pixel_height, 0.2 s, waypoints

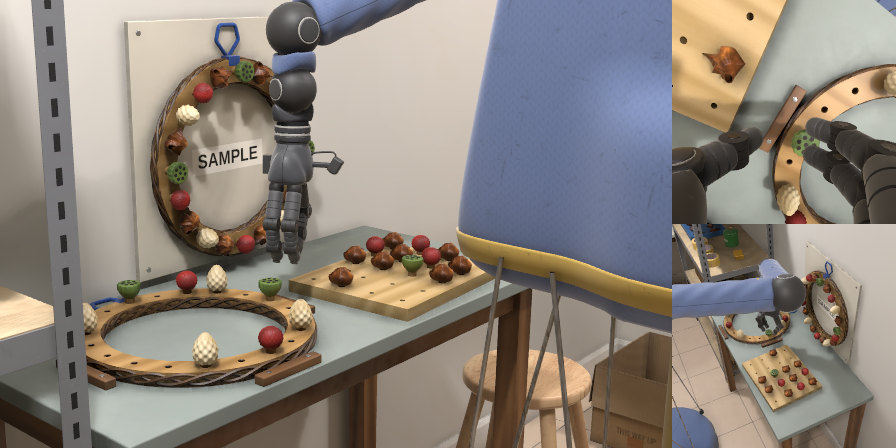R -74 438 1564, -2 100 -4, -24 -5 -97, 40, tips 0 -32 177, 15 30 178, -15 31 178. Base. Camera 546, 0 25 97, 100 0 0

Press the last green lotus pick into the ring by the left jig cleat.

R326240108500498499500t500500500i500501500m500500500
